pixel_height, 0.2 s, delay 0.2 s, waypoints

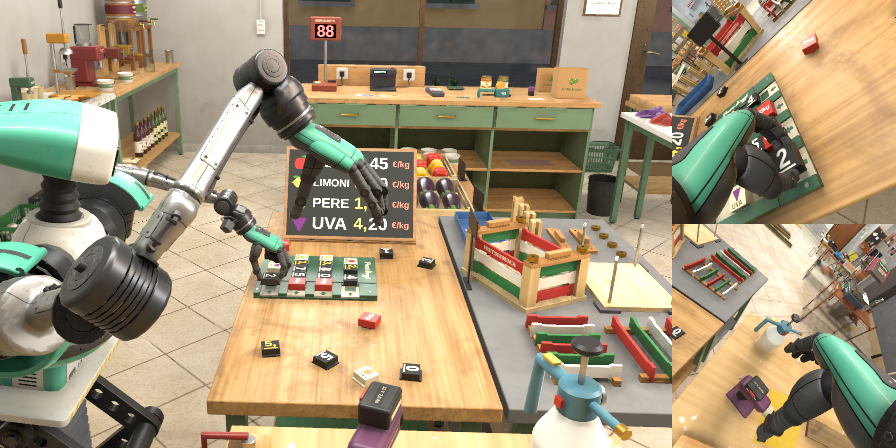R 6 313 895, 0 100 0, 100 0 -2, 96, tips 15 -12 123, 21 106 124, 4 106 125, -13 107 122, -28 104 102. L -161 718 1546, 1 100 0, -100 1 1, 32, tips 15 -24 124, 23 -71 125, 6 -71 125, -10 -42 56, -22 -42 51. Base. Camera 775, 1 35 94, 100 -2 0

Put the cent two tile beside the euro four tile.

R335211462500500500500 L268278049501502495485t502482496i499509498m500509497r499501501l501502501 B500500501
